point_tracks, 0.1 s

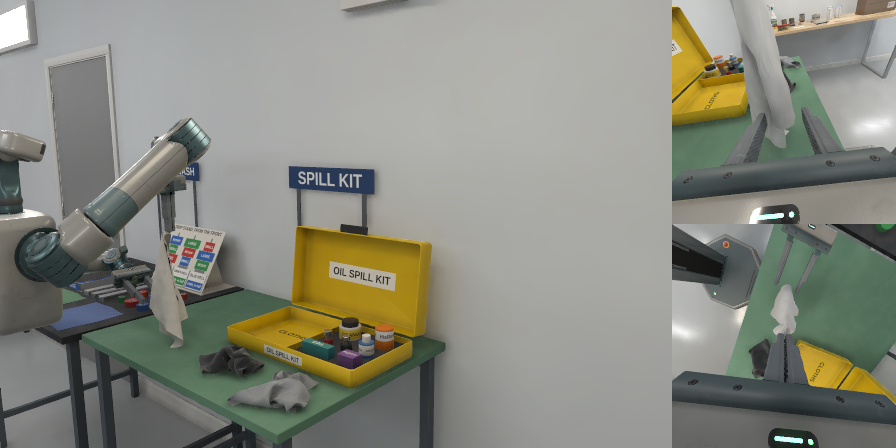R -542 12 1814, 2 99 16, 45 -15 88, 2. L -628 250 1896, 69 46 -56, -67 13 -73, 60. Base. Camera 697, -1 -99 -16
0: (166.4, 189.9, 1.795)
1: (166.4, 227.1, 1.805)
2: (171.2, 226.1, 1.824)
10: (133.1, 278.5, 1.963)
11: (139.6, 299.2, 1.867)
12: (161.0, 294.0, 1.926)
base: (0.000, 0.000, 0.000)

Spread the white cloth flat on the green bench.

0: (166.3, 189.9, 1.795)
1: (166.5, 227.0, 1.806)
2: (170.9, 226.1, 1.823)
10: (133.7, 278.9, 1.961)
11: (140.3, 299.7, 1.865)
12: (161.7, 294.4, 1.923)
